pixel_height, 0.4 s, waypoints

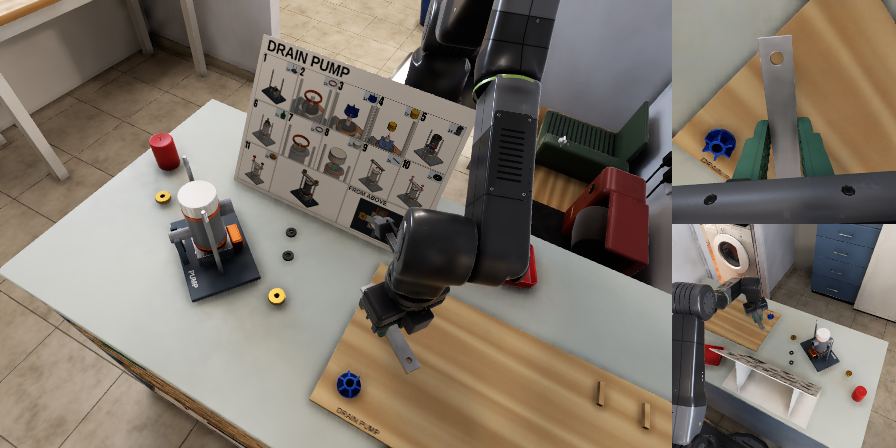R 133 568 231, 0 100 0, 90 0 43, 23. Base. Camera 646, 7 80 59, 100 -9 0

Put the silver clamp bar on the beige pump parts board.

R397342026500500500490 B500500500
